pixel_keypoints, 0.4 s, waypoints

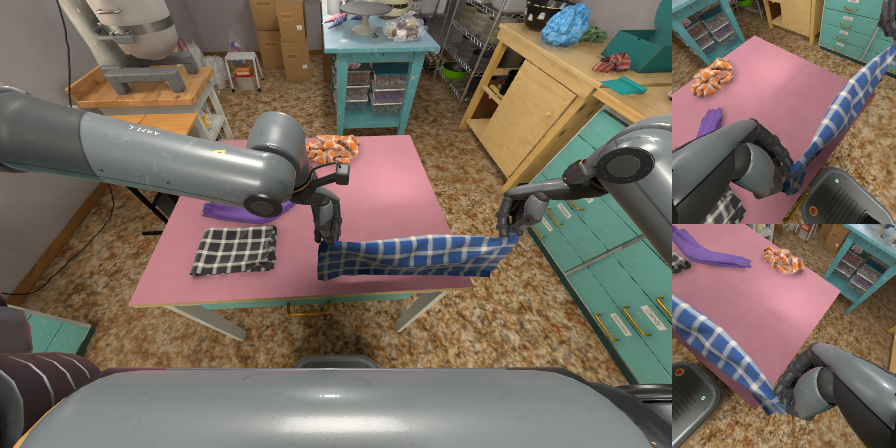R 368 18 474, -9 88 46, -19 -47 86, 0, tips 16 50 119, 24 53 124, 6 58 125, -13 51 121. L -13 32 464, 11 91 39, -28 41 -87, 0, tips 16 -48 119, 25 -58 124, 6 -57 124, -13 -53 121. Base. Head 0 54. Camera 700, 0 -58 -81

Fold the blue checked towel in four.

R682436592662514583655508581t505520489i499486492m500489495r500500500 L486444588491524585494518582t504479488i499517493m500509496r500500500 B500500500 E500499
